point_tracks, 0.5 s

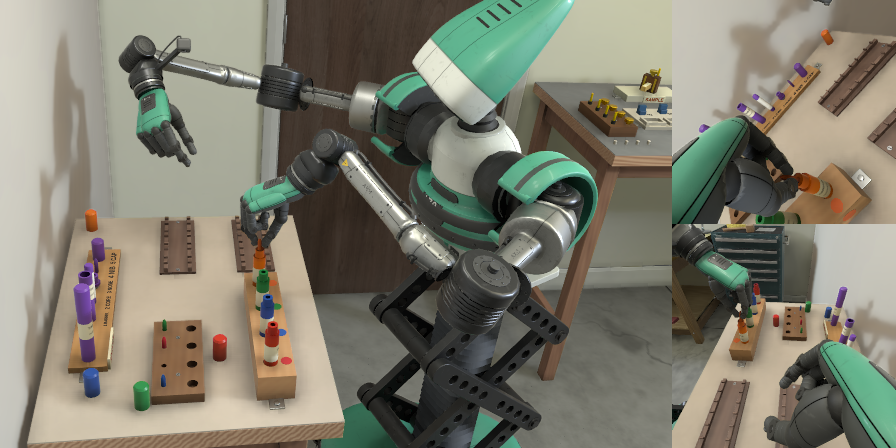R -287 -135 1459, 50 76 41, -7 51 -86, 21, tips 15 22 124, 15 72 126, 7 43 74, -10 40 66, -22 39 60. L -132 27 1312, -15 88 45, 99 15 4, 0, tips 15 -38 124, 16 -55 125, 7 -44 66, -10 -42 59, -21 -41 53. Base. Camera 843, 9 -85 -51
0: (150.2, 101.8, 1.410)
1: (189.6, 148.8, 1.477)
2: (184.7, 157.7, 1.442)
3: (0.015, 0.022, 0.124)
4: (0.015, 0.072, 0.126)
5: (0.007, 0.043, 0.074)
6: (-0.010, 0.040, 0.066)
7: (-0.022, 0.039, 0.060)
10: (266.6, 176.0, 1.258)
11: (264.9, 239.6, 1.312)
12: (253.5, 237.9, 1.311)
13: (0.015, -0.038, 0.124)
14: (0.016, -0.055, 0.125)
15: (0.007, -0.044, 0.066)
16: (-0.010, -0.042, 0.059)
17: (-0.021, -0.041, 0.053)
base: (0.000, 0.000, 0.000)

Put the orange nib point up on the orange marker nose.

0: (150.2, 101.9, 1.410)
1: (189.6, 148.9, 1.476)
2: (184.7, 157.8, 1.441)
4: (0.016, 0.073, 0.125)
6: (-0.010, 0.040, 0.065)
7: (-0.021, 0.039, 0.060)
10: (267.3, 184.6, 1.263)
11: (265.1, 246.9, 1.319)
12: (253.8, 245.1, 1.318)
13: (0.017, -0.046, 0.121)
14: (0.018, -0.046, 0.122)
15: (0.007, -0.045, 0.064)
16: (-0.010, -0.043, 0.056)
17: (-0.021, -0.042, 0.051)
